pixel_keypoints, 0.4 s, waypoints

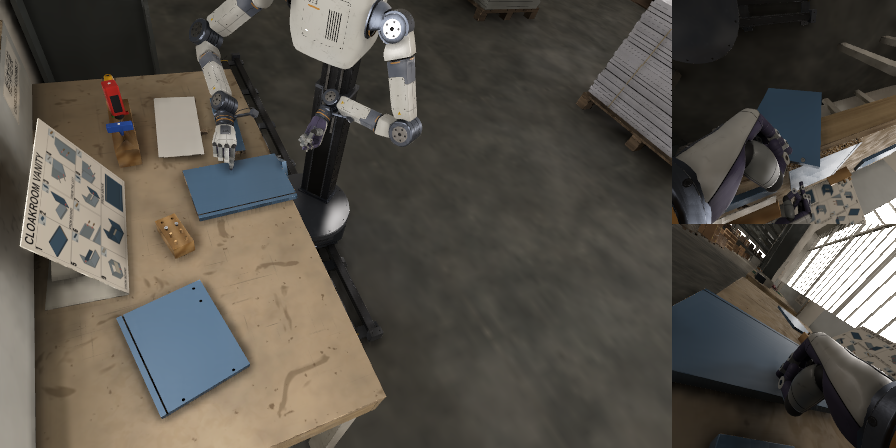R -363 -199 1415, -7 92 39, 23 39 -89, 0, tips 21 44 80, 17 50 125, 6 44 75, -10 41 66, -23 39 60. L -119 -291 1552, -53 58 -62, 15 -65 -75, 0, tips 21 -44 80, 17 -48 125, 6 -44 75, -10 -40 66, -22 -39 60. Base. Camera 1888, 16 -63 -76

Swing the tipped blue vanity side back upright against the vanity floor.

R393369510395418512395422512t501501500i499500500m500499500r500500501l500500500 L481361526463384537465390537t500500500i500500500m500501500r500500500l500500500 B500500501
